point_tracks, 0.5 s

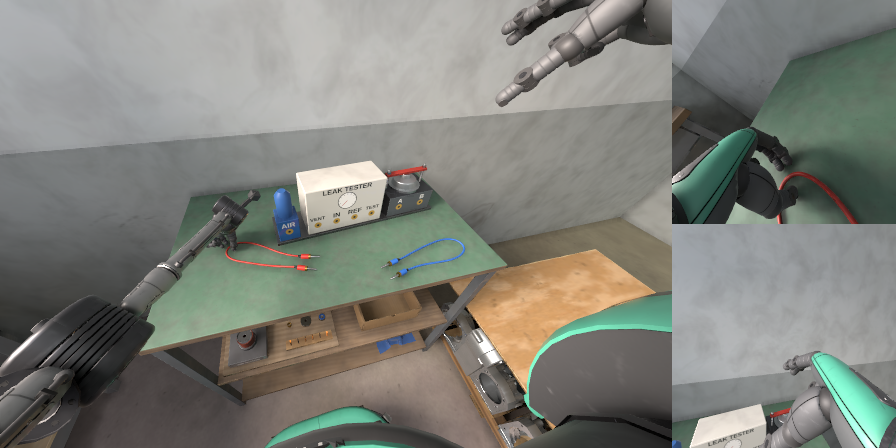R 212 -197 269, -51 11 85, 33 -89 31, 96, tips 15 -12 123, 24 105 124, 6 106 125, -10 40 66, -21 39 60. L -346 68 719, -1 72 70, 91 30 -29, 26, tips 14 -26 124, 24 -68 125, 6 -68 125, -10 -40 66, -22 -39 59. Base. Camera 1384, 1 -73 -69
0: (702.8, -59.8, 0.166)
1: (507.4, 93.2, 0.250)
2: (515.2, 28.8, 0.287)
3: (0.015, -0.012, 0.123)
4: (0.024, 0.105, 0.124)
5: (0.006, 0.106, 0.125)
6: (-0.010, 0.040, 0.066)
7: (-0.021, 0.039, 0.060)
10: (213.7, 216.7, 0.636)
11: (232.9, 246.7, 0.712)
12: (221.8, 241.9, 0.726)
13: (0.014, -0.026, 0.124)
14: (0.024, -0.068, 0.125)
15: (0.006, -0.068, 0.125)
16: (-0.010, -0.040, 0.066)
17: (-0.022, -0.039, 0.059)
base: (0.000, 0.000, 0.000)

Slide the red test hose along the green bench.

0: (697.8, -58.8, 0.168)
1: (505.5, 93.0, 0.252)
2: (513.3, 29.1, 0.288)
5: (0.005, 0.106, 0.125)
10: (213.5, 217.1, 0.636)
11: (231.1, 246.5, 0.714)
12: (223.0, 243.1, 0.724)
13: (0.015, -0.032, 0.124)
14: (0.024, -0.059, 0.125)
15: (0.006, -0.059, 0.125)
17: (-0.021, -0.039, 0.059)
